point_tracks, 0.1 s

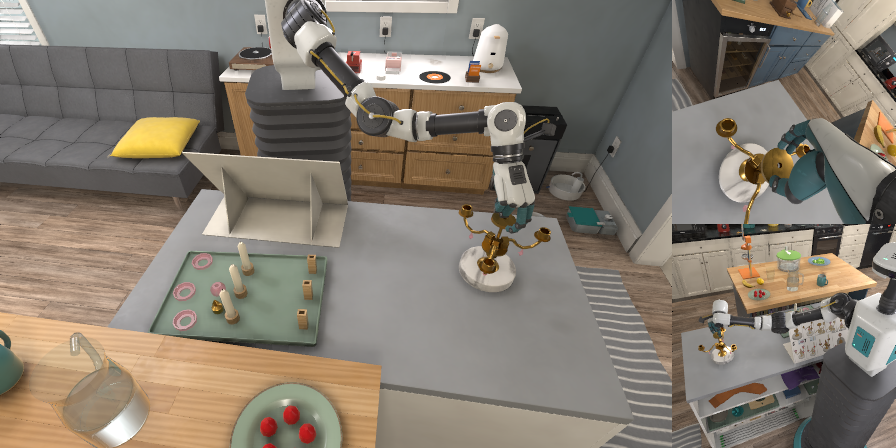R 396 -17 889, -1 65 76, 23 74 -64, 40, tips 14 20 124, 24 76 125, 6 76 125, -11 43 56, -22 41 51. Base. Camera 798, -3 -74 -68
0: (525.4, 177.3, 0.798)
1: (499.2, 206.6, 0.908)
2: (512.6, 225.4, 0.870)
3: (0.014, 0.020, 0.124)
4: (0.024, 0.076, 0.125)
5: (0.006, 0.076, 0.125)
6: (-0.011, 0.043, 0.056)
7: (-0.022, 0.041, 0.051)
base: (0.000, 0.000, 0.000)

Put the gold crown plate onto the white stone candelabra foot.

0: (524.9, 179.0, 0.801)
1: (500.4, 210.2, 0.906)
2: (510.4, 224.4, 0.877)
3: (0.018, 0.048, 0.115)
4: (0.022, 0.063, 0.123)
5: (0.006, 0.064, 0.122)
7: (-0.021, 0.041, 0.051)
